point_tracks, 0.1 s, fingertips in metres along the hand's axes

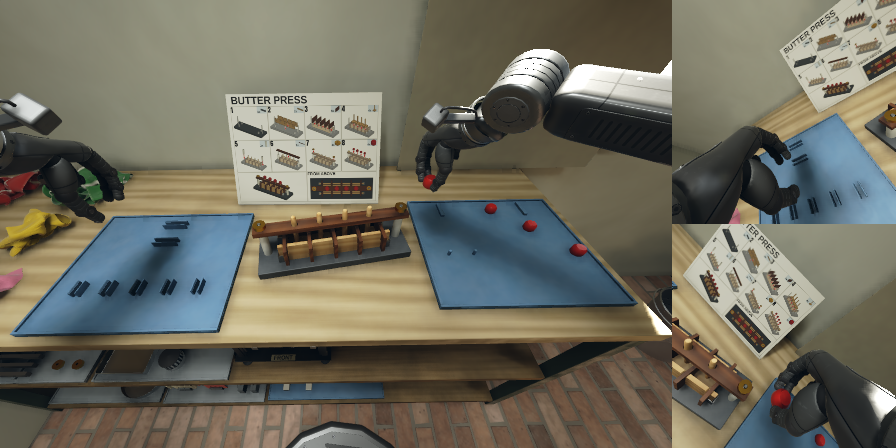R 192 -92 512, 2 70 71, -24 -69 68, 21, tips 15 25 124, 24 60 126, 6 64 125, -10 42 58, -22 41 53. L -374 -32 401, 2 70 72, 16 70 -69, 36, tips 15 -21 124, 24 -72 126, 7 -72 125, -10 -40 66, -21 -39 59. Base. Head 6 37. Camera 497, -1 -70 -72
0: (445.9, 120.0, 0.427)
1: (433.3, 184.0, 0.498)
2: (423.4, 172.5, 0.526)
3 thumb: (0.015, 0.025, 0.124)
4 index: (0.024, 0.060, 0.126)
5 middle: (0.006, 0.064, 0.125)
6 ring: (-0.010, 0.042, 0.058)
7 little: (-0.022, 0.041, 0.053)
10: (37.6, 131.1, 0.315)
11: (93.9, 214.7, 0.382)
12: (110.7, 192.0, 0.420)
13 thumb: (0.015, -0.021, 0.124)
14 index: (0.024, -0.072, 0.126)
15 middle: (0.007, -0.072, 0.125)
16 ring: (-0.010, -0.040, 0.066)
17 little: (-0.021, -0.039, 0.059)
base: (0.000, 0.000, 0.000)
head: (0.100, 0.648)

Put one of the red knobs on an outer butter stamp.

0: (414.3, 121.3, 0.420)
1: (404.6, 183.7, 0.497)
2: (399.3, 176.3, 0.515)
3 thumb: (0.015, 0.030, 0.123)
4 index: (0.023, 0.057, 0.124)
5 middle: (0.006, 0.061, 0.125)
6 ring: (-0.010, 0.042, 0.059)
7 little: (-0.022, 0.040, 0.054)
10: (37.4, 131.0, 0.315)
11: (93.8, 214.7, 0.381)
12: (110.6, 192.0, 0.420)
14 index: (0.024, -0.073, 0.126)
15 middle: (0.007, -0.073, 0.125)
